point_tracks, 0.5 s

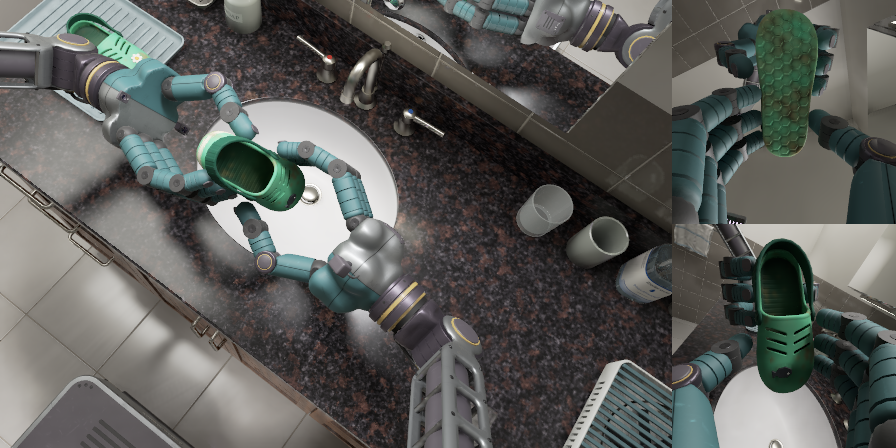R -92 -57 874, -71 -67 21, 66 -74 -13, 86, tips 0 -60 232, 37 55 234, 0 55 234, -37 55 234. L -163 -99 835, 80 49 -35, 51 -86 -4, 61, tips 0 47 232, 37 -42 235, 0 -42 235, -37 -39 234. Camera 1911, 9 -35 -93
0: (330.5, 239.3, 0.849)
1: (252.4, 211.8, 0.881)
2: (297.6, 159.7, 0.868)
3: (0.000, -0.060, 0.232)
4: (0.037, 0.055, 0.234)
5: (0.000, 0.055, 0.234)
6: (-0.037, 0.055, 0.234)
10: (165.5, 120.2, 0.876)
11: (237.0, 131.1, 0.833)
12: (209.1, 179.4, 0.836)
13: (0.000, 0.047, 0.232)
14: (0.037, -0.042, 0.235)
15: (0.000, -0.042, 0.235)
16: (-0.037, -0.039, 0.234)

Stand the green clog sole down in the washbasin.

0: (330.1, 239.7, 0.850)
1: (254.2, 209.5, 0.881)
2: (295.1, 162.7, 0.869)
3: (0.000, -0.054, 0.232)
4: (0.037, 0.049, 0.235)
5: (0.000, 0.050, 0.235)
6: (-0.037, 0.051, 0.235)
10: (165.6, 120.2, 0.876)
11: (234.4, 135.6, 0.833)
12: (211.7, 174.9, 0.836)
13: (0.000, 0.031, 0.227)
14: (0.037, -0.033, 0.232)
15: (0.000, -0.032, 0.232)
16: (-0.037, -0.032, 0.233)
